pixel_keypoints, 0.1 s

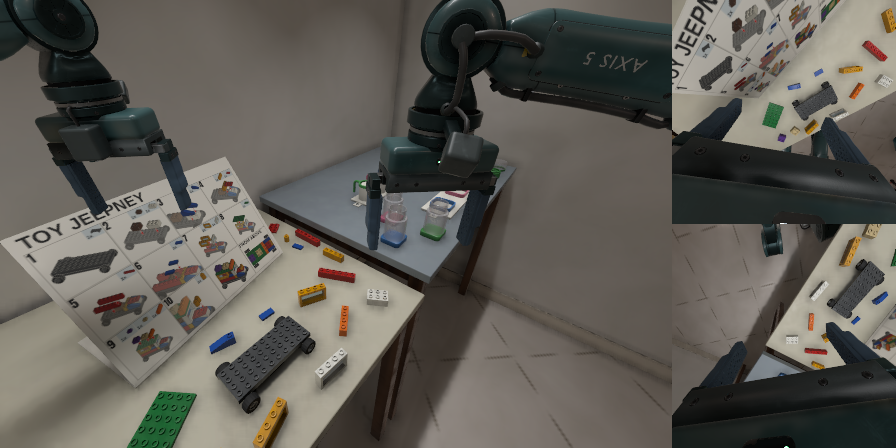R 107 16 345, 0 85 53, -100 4 -7, 110. L -279 -32 386, 3 83 56, 100 -5 4, 110. Base. Camera 488, 0 -85 -53

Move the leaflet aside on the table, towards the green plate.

R600376500629513500531520500 L227333550318444555266454592 B500500500
